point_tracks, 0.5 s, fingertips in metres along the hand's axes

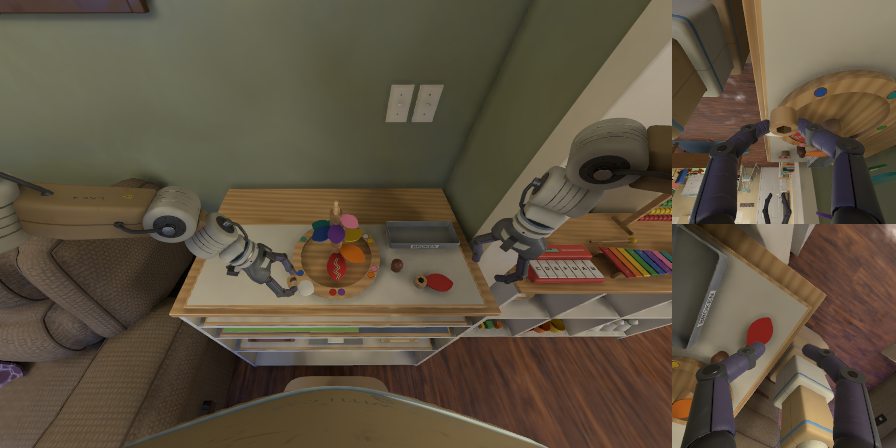R 364 102 535, 0 65 76, 52 65 -56, 43, tips 0 -30 146, 0 29 147. L -112 146 577, 50 53 69, -11 -75 66, 25, tips 0 21 146, 0 -21 146. Base. Head 0 49. Camera 634, 0 -66 -75
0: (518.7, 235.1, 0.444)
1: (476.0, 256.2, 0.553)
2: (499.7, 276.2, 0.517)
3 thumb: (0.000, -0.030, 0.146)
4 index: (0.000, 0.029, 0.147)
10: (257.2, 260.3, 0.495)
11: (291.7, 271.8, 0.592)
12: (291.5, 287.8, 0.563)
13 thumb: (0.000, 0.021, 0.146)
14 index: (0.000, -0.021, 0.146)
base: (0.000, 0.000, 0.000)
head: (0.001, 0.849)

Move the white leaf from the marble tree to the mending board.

0: (518.5, 235.2, 0.445)
1: (475.9, 256.3, 0.553)
2: (499.7, 276.4, 0.518)
3 thumb: (0.000, -0.031, 0.146)
4 index: (0.000, 0.030, 0.147)
10: (255.3, 273.4, 0.550)
11: (287.4, 286.3, 0.639)
12: (285.9, 296.6, 0.619)
13 thumb: (0.000, 0.009, 0.141)
14 index: (0.000, -0.003, 0.140)
head: (0.002, 0.848)
